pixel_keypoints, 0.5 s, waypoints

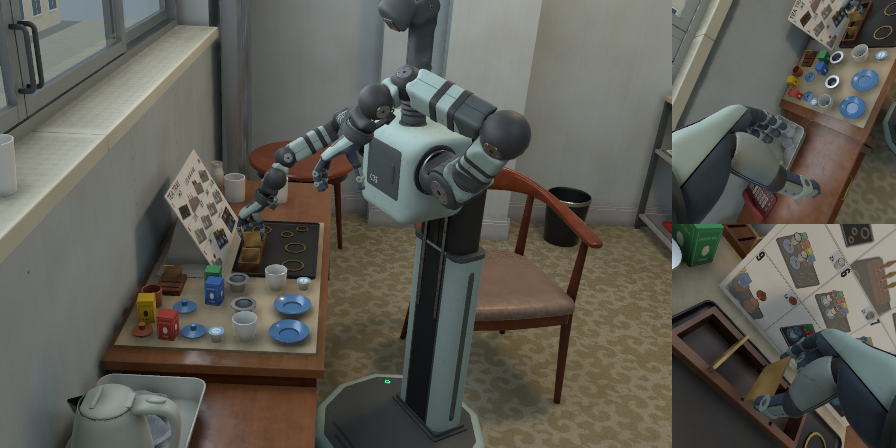R -269 33 2189, 8 91 42, -100 7 5, 34, tips 12 7 104, 13 70 105, 6 37 53, -9 36 47. L 14 -83 1453, 12 92 36, 93 3 -38, 70, tips 13 2 105, 17 -81 105, 3 -81 105, -11 -81 102. Base. Camera 1678, 4 -91 -42

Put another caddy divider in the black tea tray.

R410464501420515501409517501t501517498i501485499m500500500r500500500 L499358500526440499485440501t500501500i500500500m500500500r500500500 B500500500
